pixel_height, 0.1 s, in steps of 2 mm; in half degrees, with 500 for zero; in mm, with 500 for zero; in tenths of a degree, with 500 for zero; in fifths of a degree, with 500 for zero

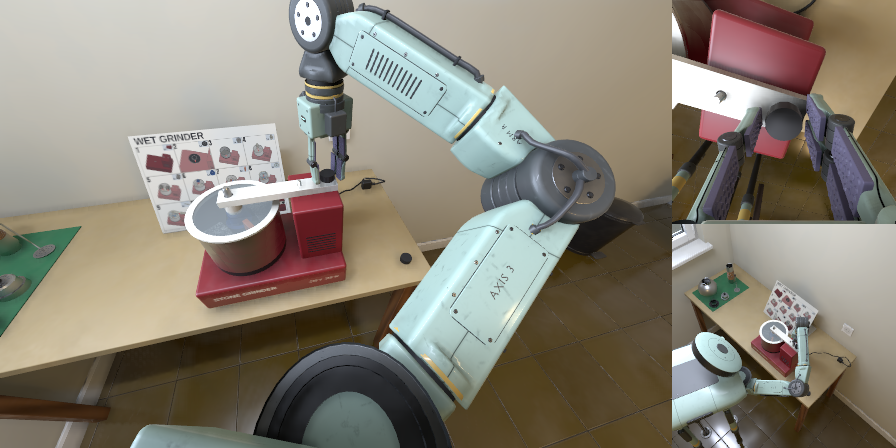R -20 278 414, -1 100 0, 86 0 51, 41. Base. Head 8 47. Camera 1347, 0 73 68, 100 0 0

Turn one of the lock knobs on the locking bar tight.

R326171535500500500477 B500500500 E501500
